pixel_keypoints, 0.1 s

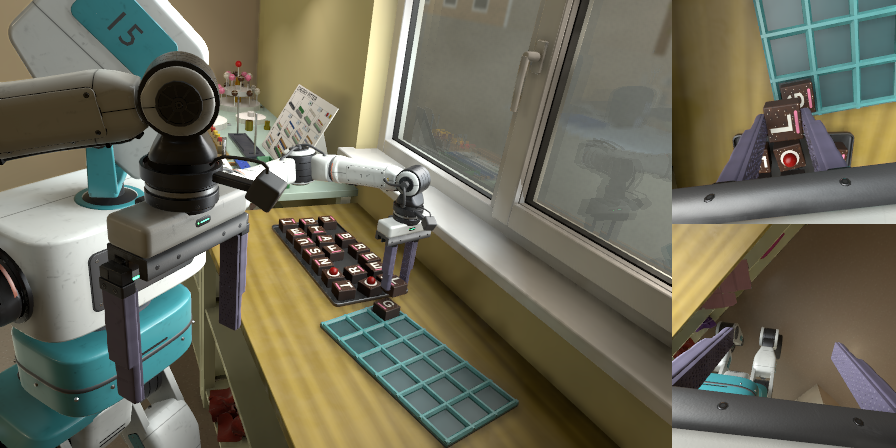R -154 127 538, -10 90 42, -49 32 -81, 128. L 142 138 1261, -11 90 42, -83 15 -54, 44. Base. Camera 726, 10 -90 -42

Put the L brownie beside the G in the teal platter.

R348528500 L573535470555607472574599470 B500500500
